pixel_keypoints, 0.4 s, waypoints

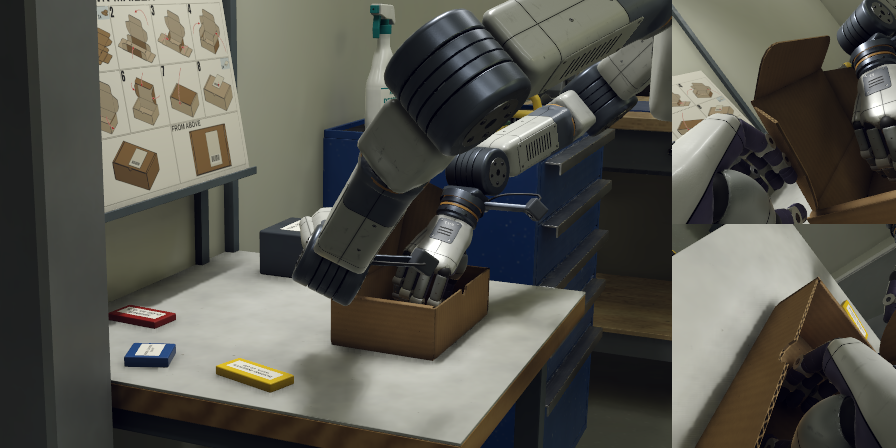R 135 129 1546, -19 94 28, -43 18 -88, 31, tips 15 23 124, 21 67 125, 4 70 125, -12 71 122, -27 72 109. L 12 55 1414, 0 51 86, -1 86 -51, 19, tips 15 -29 125, 20 -60 124, 4 -64 125, -12 -65 122, -28 -67 109. Base. Camera 477, 1 -98 -22

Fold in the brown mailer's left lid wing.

R613525503602636505588651502t501500500i500509502l500501500 L530477502520578497517536500t500500500i501493502l500500500 B500500500
